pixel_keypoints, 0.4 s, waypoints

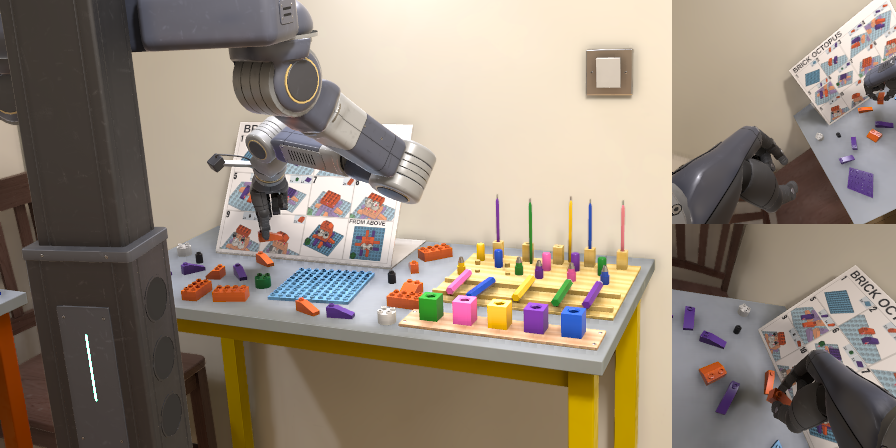R -144 14 1870, 7 96 28, -18 -26 95, 4, tips 15 32 124, 16 57 125, 7 45 62, -10 42 56, -22 42 51. L -492 -182 1817, 8 96 27, -43 28 -86, 14, tips 15 -26 124, 15 -68 126, 6 -44 74, -10 -40 66, -21 -39 60. Base. Camera 600, -7 -96 -27

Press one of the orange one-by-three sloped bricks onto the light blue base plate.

R445427481453516483448514479t502511497i502489496m500500500r500500501l500500500 L241270500244364499257358501t501500500i500500500m500500500r500500499l500500500 B500500500
